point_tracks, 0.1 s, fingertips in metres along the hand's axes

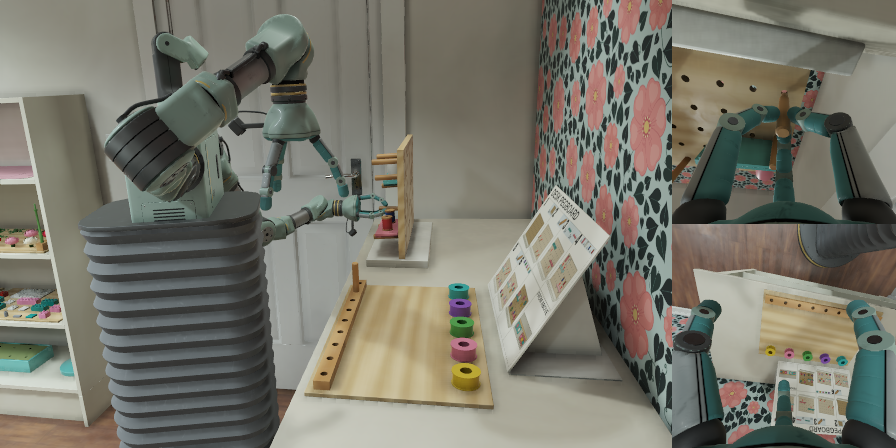R -69 -55 893, 5 96 27, 50 -25 83, 142, tips 0 -82 147, 71 41 147, -71 41 147. L 172 -55 1859, 98 1 -20, 18 40 90, 11, tips 0 13 145, 12 -7 145, -12 -6 145. Base. Camera 530, -5 -96 -26
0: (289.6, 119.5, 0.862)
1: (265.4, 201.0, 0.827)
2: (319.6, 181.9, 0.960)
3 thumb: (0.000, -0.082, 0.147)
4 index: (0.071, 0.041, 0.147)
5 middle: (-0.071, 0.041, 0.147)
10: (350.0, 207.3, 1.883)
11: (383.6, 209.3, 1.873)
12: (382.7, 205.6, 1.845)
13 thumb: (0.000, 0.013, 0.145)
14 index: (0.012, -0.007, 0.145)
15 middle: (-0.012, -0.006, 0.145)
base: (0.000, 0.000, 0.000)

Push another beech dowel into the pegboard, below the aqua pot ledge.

0: (289.9, 119.6, 0.862)
1: (265.7, 201.0, 0.827)
2: (319.8, 181.9, 0.960)
10: (351.7, 207.1, 1.882)
11: (385.2, 208.4, 1.867)
12: (384.6, 206.0, 1.849)
13 thumb: (0.000, 0.004, 0.141)
14 index: (0.001, -0.001, 0.139)
15 middle: (0.000, 0.000, 0.139)
